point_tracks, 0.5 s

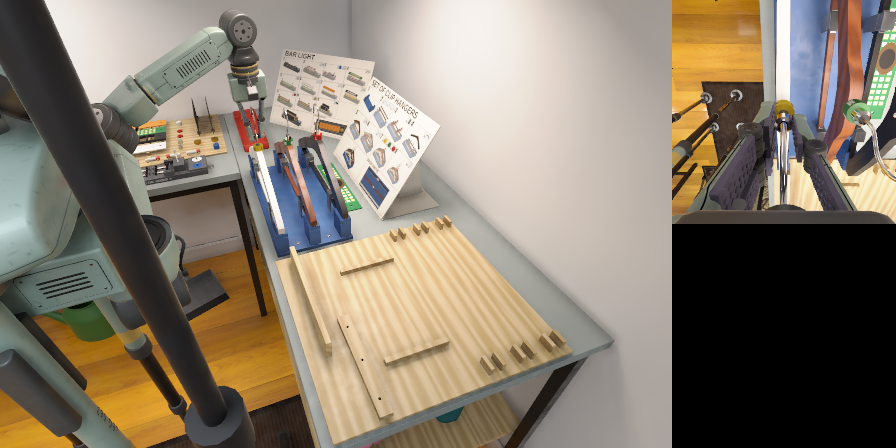R -211 -243 987, 2 77 63, 94 -23 24, 15. Base. Camera 681, -3 -77 -63
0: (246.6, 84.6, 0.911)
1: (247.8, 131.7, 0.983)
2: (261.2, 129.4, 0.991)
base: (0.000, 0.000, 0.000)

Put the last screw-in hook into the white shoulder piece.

0: (247.5, 89.9, 0.918)
1: (251.7, 135.6, 0.992)
2: (259.1, 134.2, 0.997)
